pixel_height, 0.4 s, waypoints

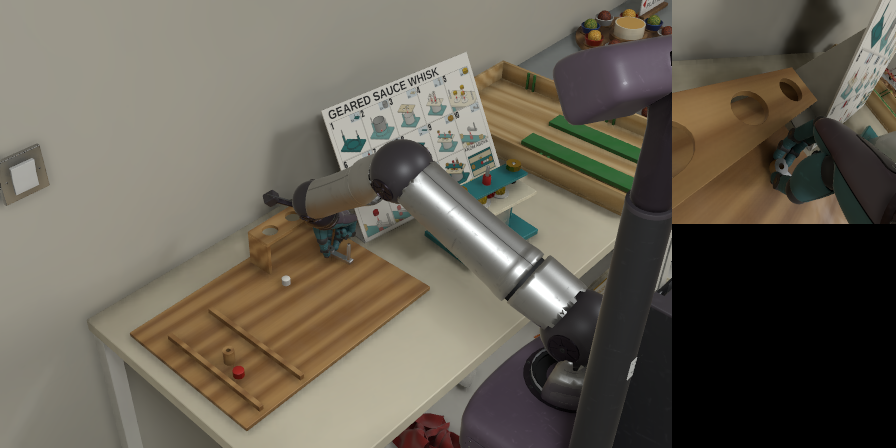R -30 1221 1475, 0 100 -1, 36 0 93, 13, tips 15 34 124, 24 63 126, 6 62 125, -10 40 63, -21 39 57. Base. Camera 1248, -1 62 79, 100 1 0

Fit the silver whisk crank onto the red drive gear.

R329235060500500500487t501516495i498491497m499492497r500500495l500501496 B500500500
